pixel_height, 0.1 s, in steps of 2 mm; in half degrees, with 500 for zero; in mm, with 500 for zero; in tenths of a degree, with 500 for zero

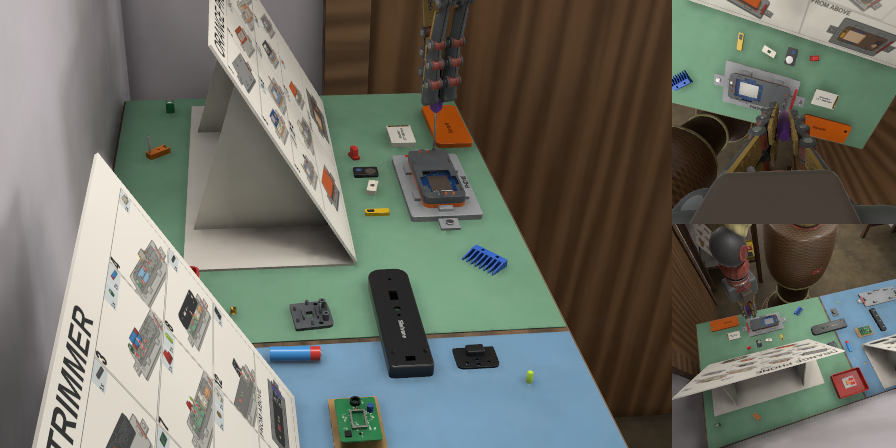R 134 495 1121, 1 100 0, -41 1 91, 14. Base. Camera 1418, 1 53 85, 100 -2 0

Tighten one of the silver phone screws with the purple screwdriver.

R434084460500559500491 B500500500
